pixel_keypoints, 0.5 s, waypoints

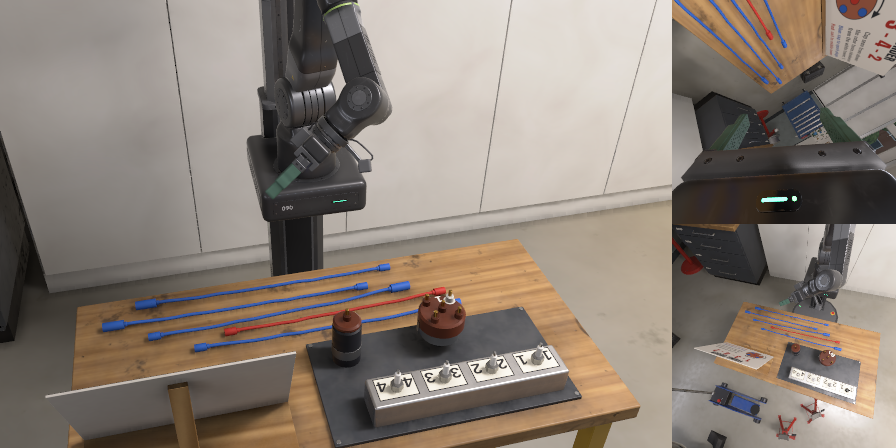R -108 -73 1334, -71 67 21, -7 23 -97, 103. Base. Camera 1043, 0 -80 -59

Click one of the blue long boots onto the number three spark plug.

R515345480498435474470427487 B500500500
